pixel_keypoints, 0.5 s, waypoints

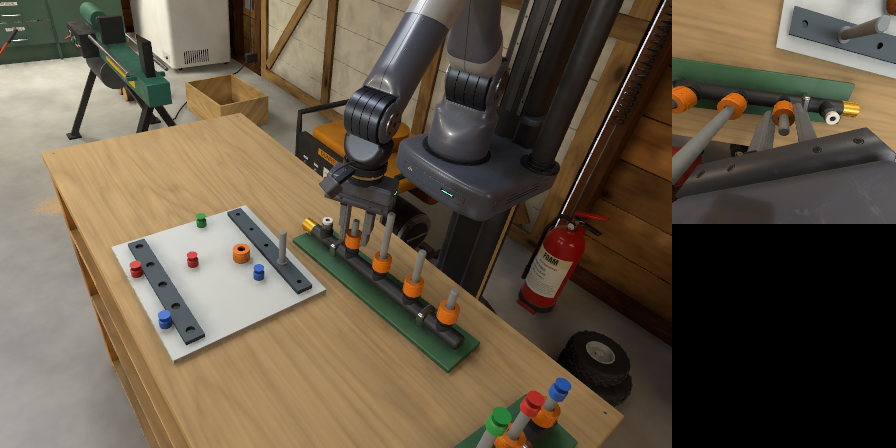R 33 19 811, -9 79 60, -91 -31 26, 29. Base. Camera 577, 10 -79 -60

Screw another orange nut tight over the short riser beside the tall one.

R526428500534523498501506503 B500500500
